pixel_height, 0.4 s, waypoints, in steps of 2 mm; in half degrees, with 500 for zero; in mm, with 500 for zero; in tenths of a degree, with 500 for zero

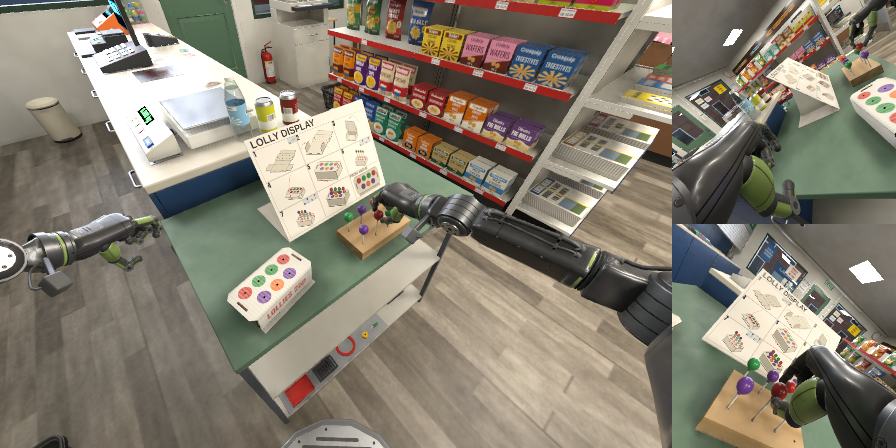R 115 476 498, -27 89 36, -53 -45 71, 11, tips 15 29 124, 16 64 125, 7 45 63, -10 42 56, -22 42 51. L -405 454 365, 18 93 33, -44 37 -82, 28, tips 16 -17 107, 16 -77 108, 6 -44 74, -10 -41 66, -22 -39 59. Base. Camera 1381, 0 72 69, 100 0 0

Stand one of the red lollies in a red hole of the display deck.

R375191492500500500489t501510498i501491497m500500500r500500500l500500500 L151247463499500500501t499500500i500501500m500500500r500499499l500499499 B500500500
